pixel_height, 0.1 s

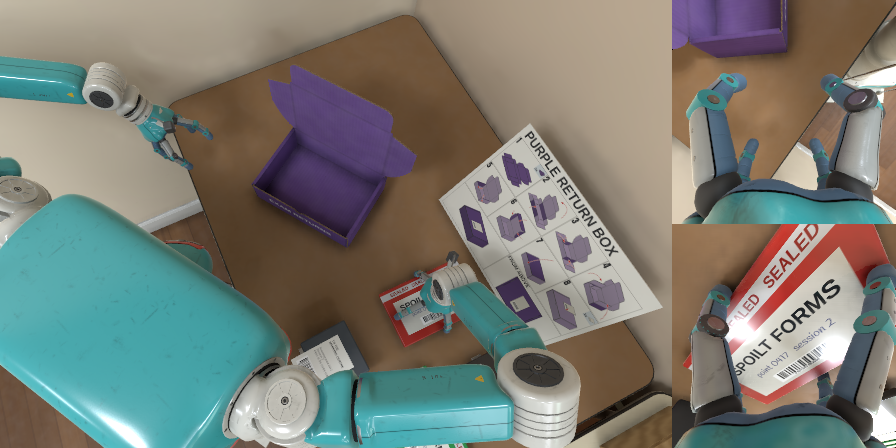R 225 1009 154, 0 100 0, 42 0 -91, 126, tips 0 -72 123, 93 0 111, 0 74 123, -93 0 111. L -347 860 490, 50 86 -13, 13 -23 -97, 100, tips 0 57 123, 57 0 124, 0 -56 123, -56 0 123. Base. Camera 1018, -1 94 33, 100 1 0

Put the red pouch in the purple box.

R430301004499500500487t500529505i495500504m500457506r505500504 L189146159500500500501t500500500i500500500m500500500r500500500 B500500500
